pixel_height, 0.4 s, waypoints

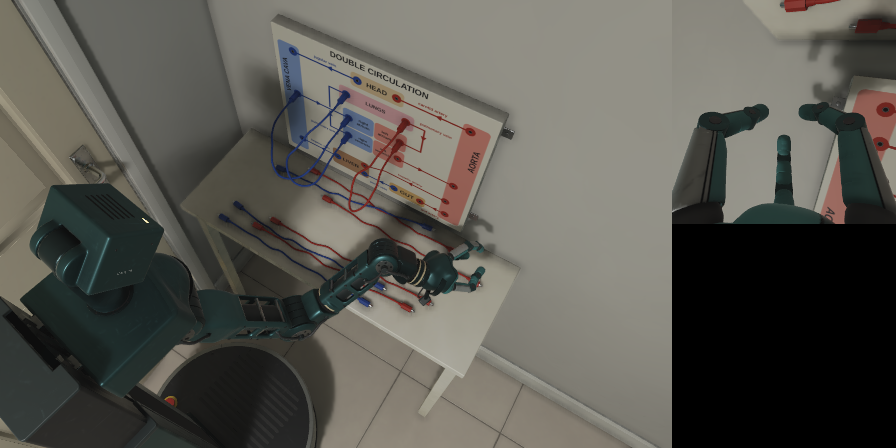R 302 1106 537, 83 33 45, -36 -29 88, 42, tips 0 -30 153, 25 15 153, -26 15 153. Base. Camera 1262, -2 87 50, 100 2 0

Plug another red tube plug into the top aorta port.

R468262120445491494501t500500500i500500500m500500500 B500500500
